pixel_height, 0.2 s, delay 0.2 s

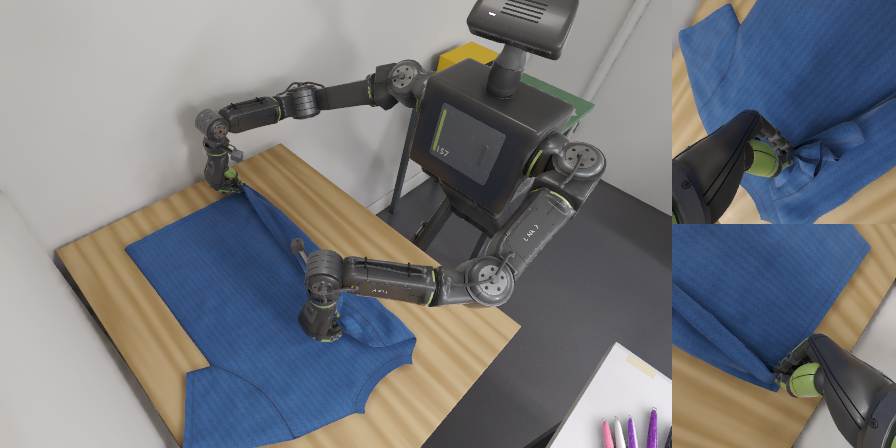R -232 834 897, 45 78 43, -58 62 -53, 0, tips 16 43 124, 23 54 127, 4 50 125, -12 47 122, -27 49 109. L 42 825 472, 52 79 33, 66 -62 43, 0, tips 14 -36 125, 21 -50 126, 6 -50 126, -12 -48 122, -28 -49 109. Base. Camera 875, 5 74 68, 100 -6 0

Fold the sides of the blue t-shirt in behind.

R237185040t505540476i495472486m501490494r500500500l500500500 L330317050500499500500t508457476i497526486m499514492r500499500l500499500 B500500500
